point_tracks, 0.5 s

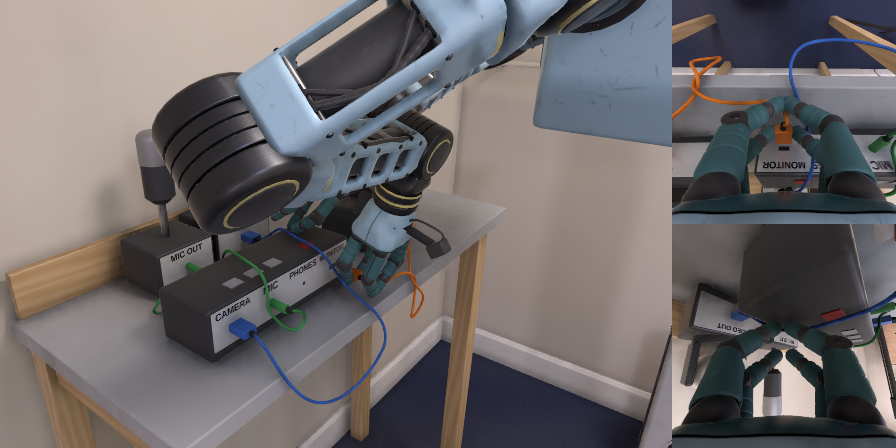R -72 -10 812, -69 71 14, 22 40 -89, 2, tips 18 -10 131, 19 8 130, -19 9 131, -19 -9 131. L 41 80 768, -24 80 55, -62 31 -72, 0, tips 19 5 131, 19 -5 131, -19 -15 131, -19 15 130. Base. Camera 417, 0 -92 -40
0: (342.5, 158.3, 0.795)
1: (285.7, 213.4, 0.822)
2: (287.7, 219.0, 0.802)
3: (0.018, -0.010, 0.131)
4: (0.019, 0.008, 0.130)
5: (-0.019, 0.009, 0.131)
6: (-0.019, -0.009, 0.131)
10: (389.6, 210.6, 0.702)
11: (360.1, 281.9, 0.761)
12: (368.3, 276.5, 0.776)
13: (0.019, 0.005, 0.131)
14: (0.019, -0.005, 0.131)
15: (-0.019, -0.015, 0.131)
16: (-0.019, 0.015, 0.130)
base: (0.000, 0.000, 0.000)

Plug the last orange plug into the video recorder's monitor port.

0: (342.8, 162.6, 0.798)
1: (286.5, 216.9, 0.828)
2: (289.0, 224.1, 0.804)
3: (0.020, -0.010, 0.132)
4: (0.019, 0.014, 0.133)
5: (-0.019, 0.010, 0.132)
6: (-0.019, -0.009, 0.132)
10: (381.4, 207.0, 0.706)
11: (352.9, 278.0, 0.766)
12: (361.5, 272.7, 0.780)
13: (0.019, -0.024, 0.111)
14: (0.019, 0.033, 0.099)
15: (-0.019, 0.025, 0.103)
16: (-0.019, -0.023, 0.105)
